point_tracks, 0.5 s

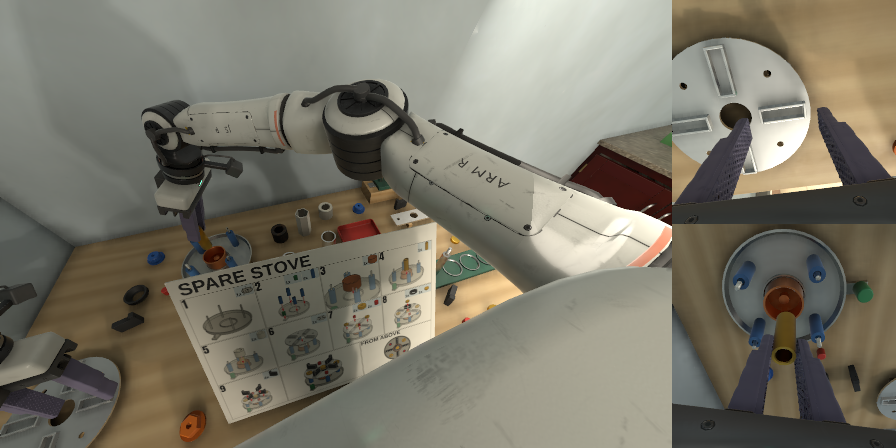R -327 16 524, -31 65 70, 5 74 -67, 23. L -441 302 387, 4 76 64, 95 -23 20, 70. Base. Head -24 49. Camera 1368, 0 -66 -75
0: (187.6, 191.8, 0.441)
1: (198.8, 223.1, 0.539)
2: (192.0, 237.2, 0.510)
10: (12.3, 374.9, 0.310)
11: (109.9, 387.8, 0.396)
12: (48.2, 407.9, 0.378)
base: (0.000, 0.000, 0.000)
head: (-0.418, 0.849)

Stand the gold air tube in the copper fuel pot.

0: (198.8, 210.3, 0.481)
1: (206.0, 239.2, 0.572)
2: (203.2, 245.8, 0.559)
10: (12.4, 374.8, 0.310)
11: (110.0, 387.7, 0.396)
12: (48.3, 407.8, 0.378)
